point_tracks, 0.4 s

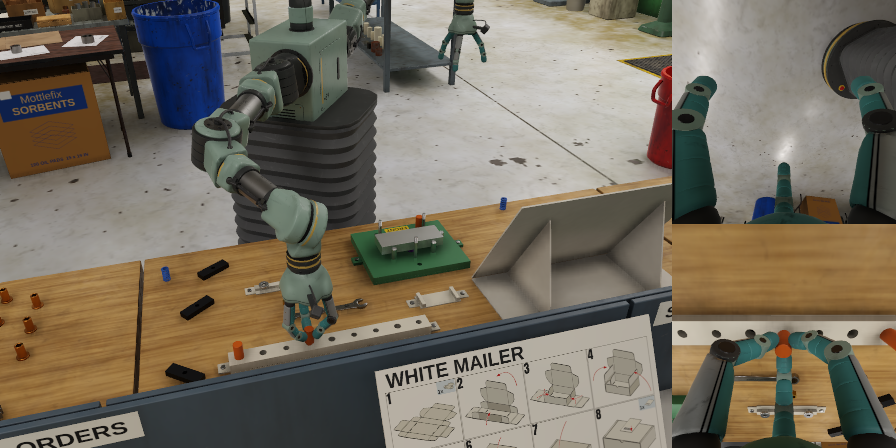R -51 198 1093, 3 85 52, -96 -12 25, 13, tips 0 -15 146, 12 7 147, -13 8 146. L 410 -540 1936, 3 85 52, -35 49 -80, 142, tips 0 82 147, 71 -41 147, -71 -41 147. Base. Camera 788, -3 -86 -52
0: (304.2, 277.6, 1.031)
1: (316.3, 330.9, 1.089)
2: (299.4, 328.0, 1.097)
3: (0.000, -0.015, 0.146)
4: (0.012, 0.007, 0.147)
5: (-0.013, 0.008, 0.146)
10: (462.1, 21.8, 1.874)
11: (454.5, 66.3, 1.872)
12: (463.4, 52.9, 2.001)
13: (0.000, 0.082, 0.147)
14: (0.071, -0.041, 0.147)
15: (-0.071, -0.041, 0.147)
base: (0.000, 0.000, 0.000)

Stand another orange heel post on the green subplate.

0: (305.9, 256.0, 1.023)
1: (314.6, 310.4, 1.082)
2: (304.3, 308.7, 1.087)
3: (0.000, -0.006, 0.142)
4: (0.001, 0.000, 0.141)
5: (-0.004, 0.003, 0.141)
10: (462.1, 21.8, 1.874)
11: (454.5, 66.3, 1.872)
12: (463.3, 52.9, 2.001)
